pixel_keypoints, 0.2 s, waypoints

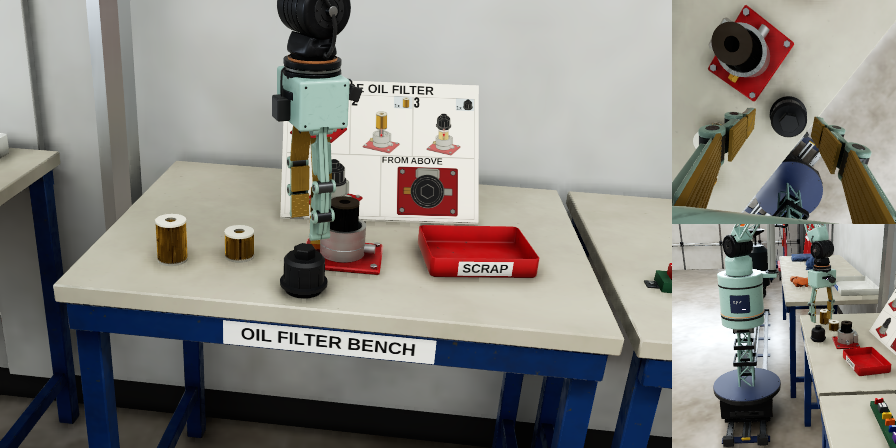R -45 -15 1252, -3 91 40, 37 39 -85, 88. Base. Camera 618, 4 -92 -40

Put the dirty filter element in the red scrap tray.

R489355524475440521499473524 B500500500
